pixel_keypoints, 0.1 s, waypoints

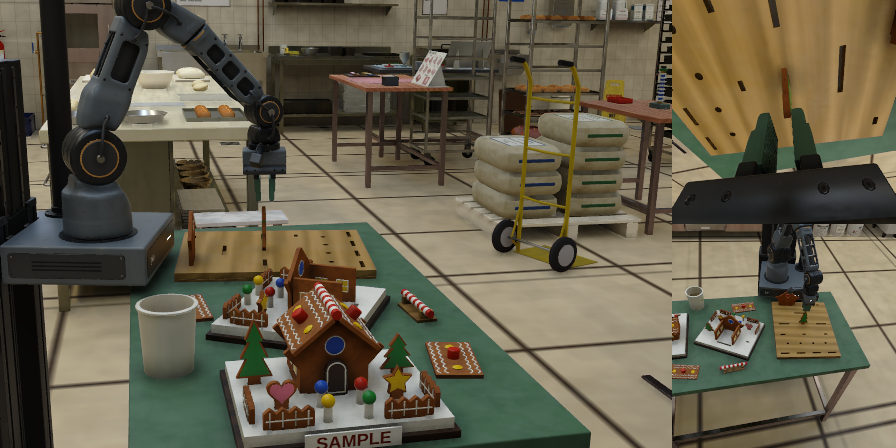R -160 -67 1920, 0 97 24, -100 2 -10, 18. Base. Camera 559, 1 -97 -25

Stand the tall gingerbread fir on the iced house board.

R427378503436456503419457503 B501500499
